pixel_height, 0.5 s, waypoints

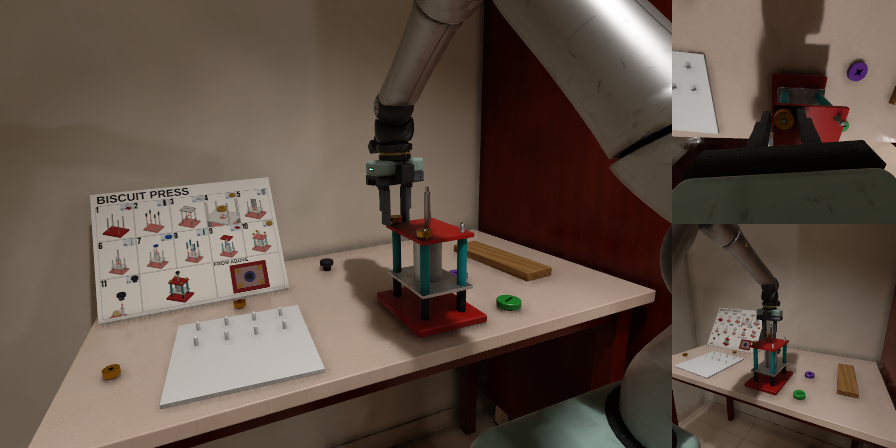R 113 193 793, -1 100 0, 89 0 45, 36. Base. Camera 387, -1 24 97, 100 6 0

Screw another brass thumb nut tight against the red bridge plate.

R395217194500461500501 B500500500
